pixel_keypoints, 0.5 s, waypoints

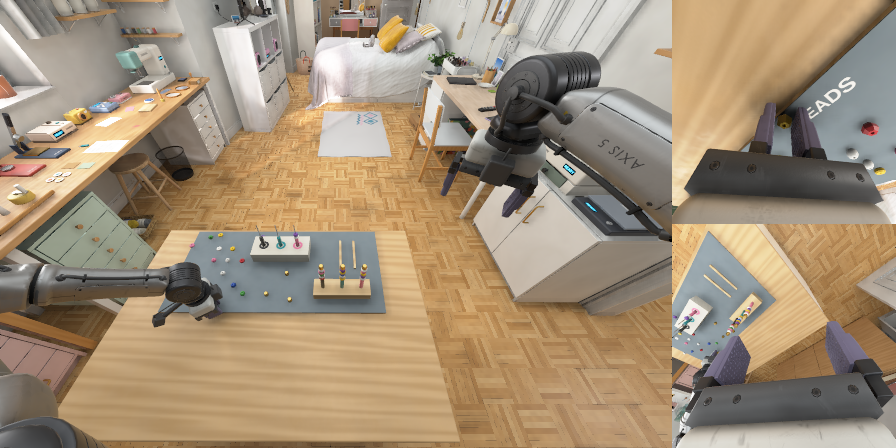R 256 -52 407, 0 66 75, 85 40 -35, 94. L -372 257 679, 0 66 75, -49 -65 58, 23. Base. Camera 701, 0 -66 -75

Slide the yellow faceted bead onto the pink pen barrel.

R678360502 L359592488377612485379626494 B500500500
